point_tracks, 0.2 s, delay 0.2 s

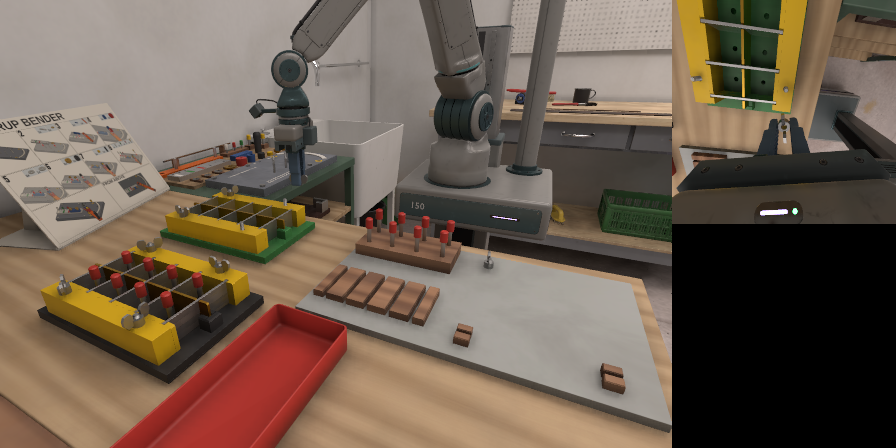R -83 -101 846, 4 92 40, 28 -39 88, 16. Base. Camera 371, -3 -92 -40
0: (293.1, 122.1, 0.797)
1: (294.4, 179.8, 0.830)
2: (300.3, 175.2, 0.861)
base: (0.000, 0.000, 0.000)

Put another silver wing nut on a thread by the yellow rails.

0: (278.5, 134.8, 0.825)
1: (281.5, 189.0, 0.865)
2: (285.0, 186.3, 0.882)
